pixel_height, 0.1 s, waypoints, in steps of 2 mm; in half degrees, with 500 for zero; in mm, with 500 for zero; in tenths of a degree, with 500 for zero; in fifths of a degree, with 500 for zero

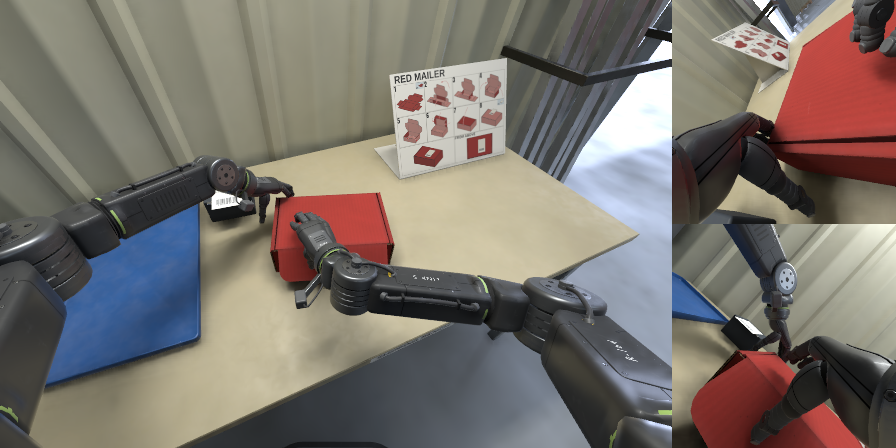R -71 464 375, -28 81 51, -38 -58 72, 81, tips 14 -14 102, 18 85 105, 4 90 105, -11 90 102, -24 87 86. L -151 502 518, 7 100 6, -71 9 -70, 81, tips 13 11 103, 17 -90 104, 3 -90 105, -11 -90 103, -23 -87 86. Base. Head 0 47. Camera 1336, 0 73 68, 100 0 0

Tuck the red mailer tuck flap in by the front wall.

R302233441501499500494t496510503i500503499m500500500r500500500l500500500 L277208416500501500500t500500500i501502501m501501500l500500500 B500501500 E499500
